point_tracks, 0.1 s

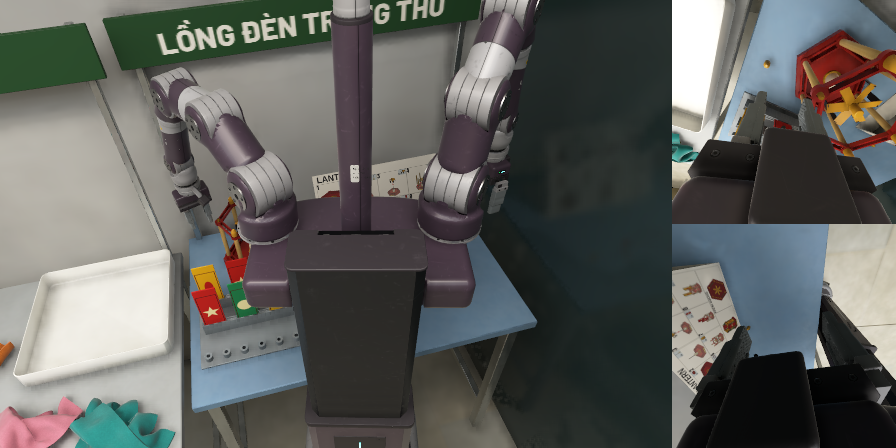R 367 -72 1155, 4 72 69, 34 64 -69, 94. L -409 -11 1391, 6 72 69, 85 -40 34, 44. Base. Camera 1140, -5 -72 -69
0: (490.0, 155.1, 1.072)
1: (468.6, 181.4, 1.194)
2: (494.2, 208.4, 1.116)
10: (188.7, 188.7, 1.309)
11: (209.7, 215.3, 1.402)
12: (189.6, 223.6, 1.380)
base: (0.000, 0.000, 0.000)

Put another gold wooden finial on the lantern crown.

0: (490.0, 155.1, 1.072)
1: (468.6, 181.5, 1.194)
2: (494.2, 208.5, 1.116)
10: (186.0, 206.1, 1.317)
11: (206.3, 230.8, 1.413)
12: (187.2, 240.7, 1.386)
